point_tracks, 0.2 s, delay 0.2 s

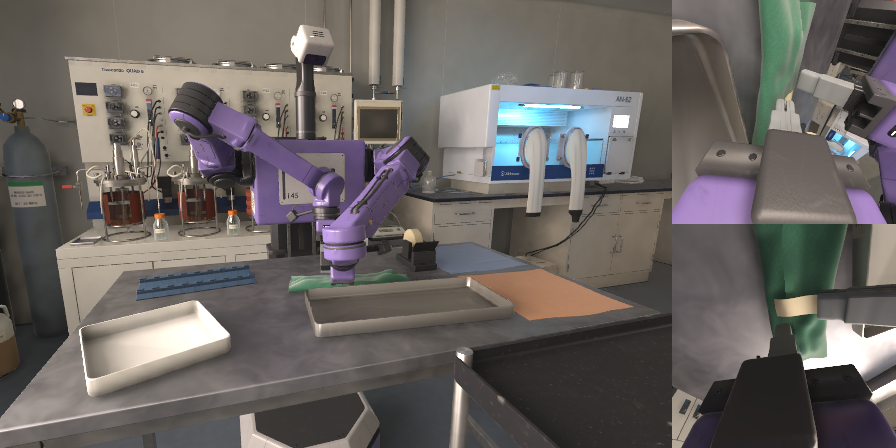R -24 111 923, 1 100 5, 4 5 -100, 0. L 10 119 866, -3 41 91, -2 -91 41, 2. Base. Camera 330, 0 -98 -20
0: (325.2, 219.5, 0.917)
1: (325.4, 266.2, 0.933)
2: (325.6, 267.6, 0.913)
10: (341.4, 256.3, 0.757)
11: (339.1, 268.5, 0.871)
12: (339.3, 277.3, 0.862)
base: (0.000, 0.000, 0.000)

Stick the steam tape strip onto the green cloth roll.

0: (325.2, 221.0, 0.917)
1: (325.4, 267.7, 0.933)
2: (325.6, 269.1, 0.913)
10: (341.4, 256.4, 0.757)
11: (339.1, 268.8, 0.870)
12: (339.3, 277.1, 0.862)
